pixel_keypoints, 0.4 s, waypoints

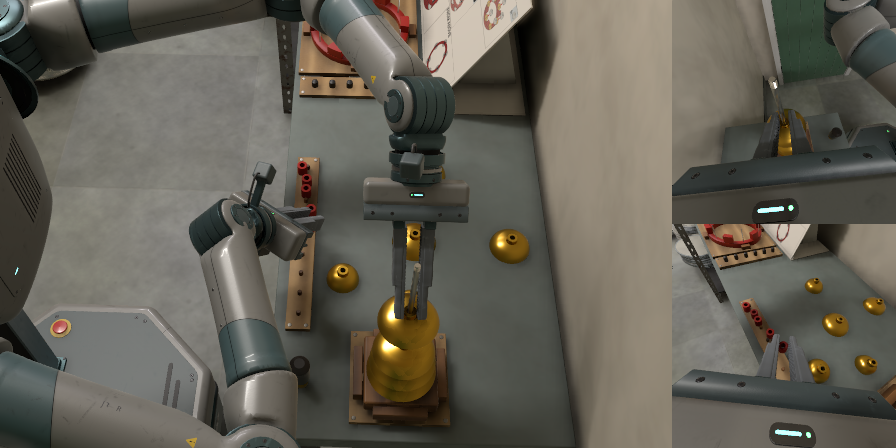R -43 -8 1287, 43 -7 90, 80 50 -34, 17. L 96 108 1010, -2 98 19, -100 -3 2, 17. Base. Camera 1134, 0 -56 -83

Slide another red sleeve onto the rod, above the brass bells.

R437497454467482458482497459 L573524547558652546580653546 B500500500
